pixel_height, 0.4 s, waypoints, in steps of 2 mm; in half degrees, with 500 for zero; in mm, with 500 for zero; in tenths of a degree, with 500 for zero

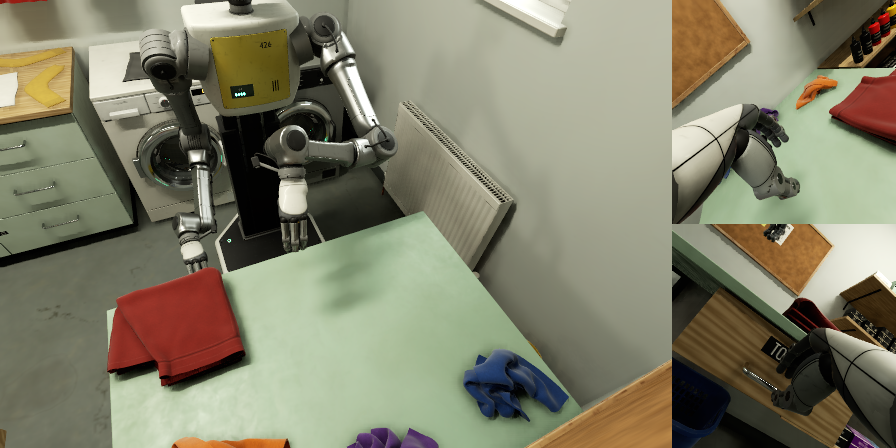R -374 1044 641, 28 71 -65, 28 -71 -65, 26, tips 15 30 134, 25 72 135, 6 73 135, -12 73 132. L -83 724 588, 2 99 -14, -15 14 98, 59, tips 12 -13 134, 25 -88 135, 7 -89 135, -11 -89 131. Base. Camera 1748, 3 75 66, 100 -5 0

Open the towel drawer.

R208292340500500500502t500497500i500501500m500499500r500500500 L289236512500500500501t500500500i500500500m500500500r500500500 B500500500
